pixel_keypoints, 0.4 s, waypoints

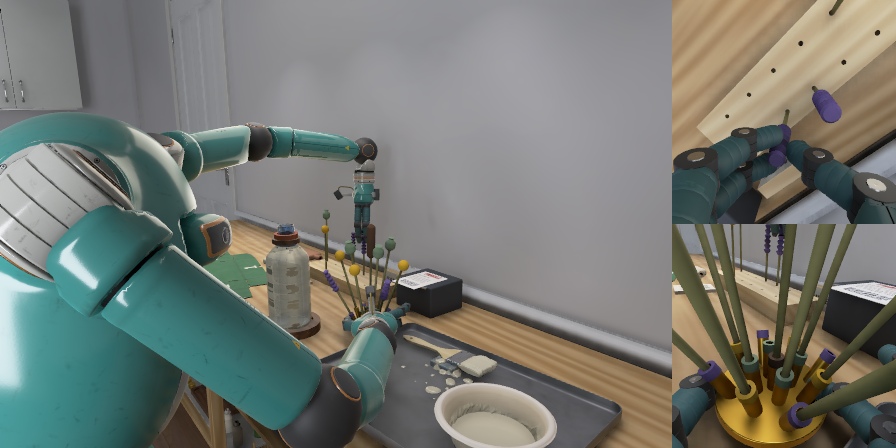R 82 203 1027, 6 1 100, 99 -16 -6, 89, tips 0 -56 150, 12 76 146, -12 24 146. L 77 36 1292, 0 100 10, 20 -10 98, 3, tips 0 10 145, 12 -9 147, -12 -11 146. Base. Camera 447, -3 -98 -21

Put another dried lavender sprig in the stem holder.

R537655500515642499557633500t500504500i500500500m500495498 L527448498527512495526513502t500497499i500502500m500503499
